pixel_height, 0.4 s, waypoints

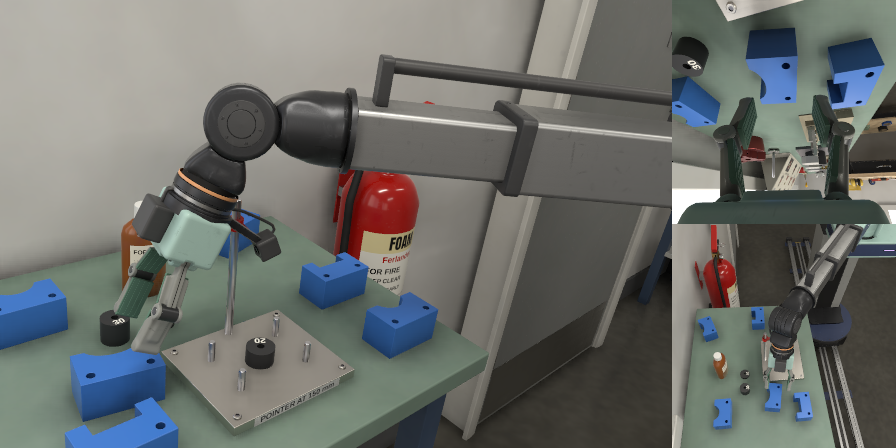R -152 377 533, -37 90 -22, 51 0 -86, 56. Camera 472, 5 42 91, 99 -13 0

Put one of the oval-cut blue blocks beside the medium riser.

R124324091500499500500
